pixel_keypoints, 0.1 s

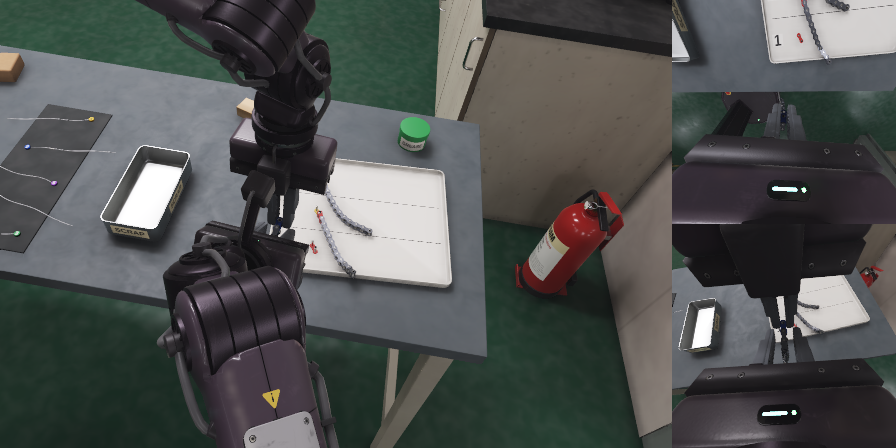R -76 14 621, 14 -23 96, 97 24 -8, 25. L -69 -11 633, -11 68 73, 96 25 -9, 9. Camera 688, 8 -60 -80

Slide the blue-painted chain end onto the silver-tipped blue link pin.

R408560499431513498446519501 L448372500452487500437482499
